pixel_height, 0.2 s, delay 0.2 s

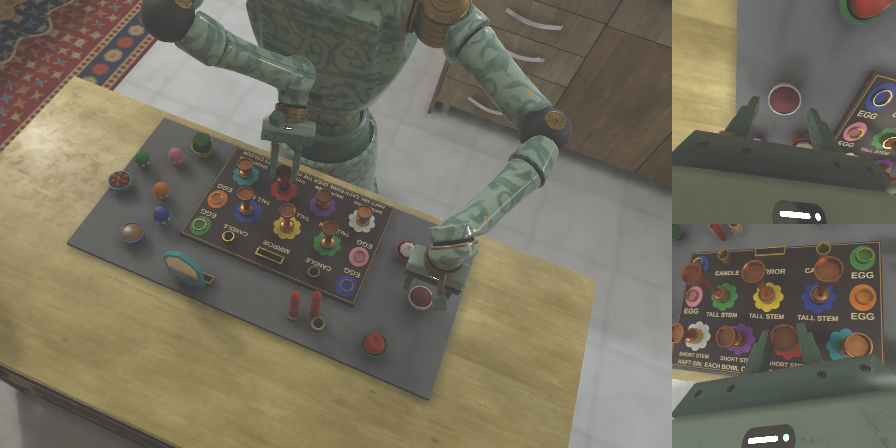R -20 1008 724, -7 77 -63, -99 1 13, 34. L 280 1022 465, 0 100 0, -93 0 38, 65. Base. Camera 1096, 8 86 51, 100 -9 0

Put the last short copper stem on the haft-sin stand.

R283175082500500500497 L423292063 B500500500
